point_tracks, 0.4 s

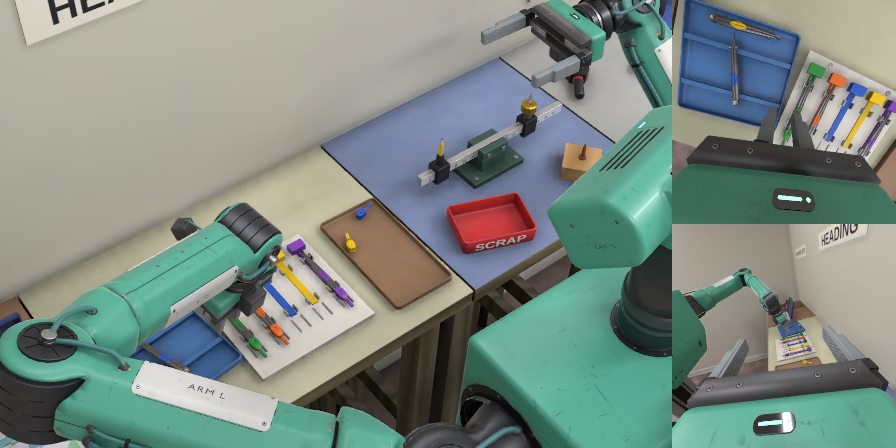R 255 -239 1496, -86 41 -29, -50 -61 62, 110. L -158 133 1494, -21 55 81, 65 -54 54, 23. Camera 2043, 0 -68 -73
0: (579.7, 25.5, 1.531)
1: (541.3, 79.3, 1.456)
2: (486.3, 33.2, 1.536)
10: (235.8, 272.9, 1.397)
11: (234.9, 307.1, 1.506)
12: (213.9, 324.6, 1.483)

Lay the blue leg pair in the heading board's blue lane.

0: (579.4, 25.6, 1.531)
1: (541.0, 79.4, 1.455)
2: (485.9, 33.2, 1.536)
10: (185.8, 302.6, 1.375)
11: (179.1, 327.7, 1.486)
12: (159.3, 347.7, 1.462)
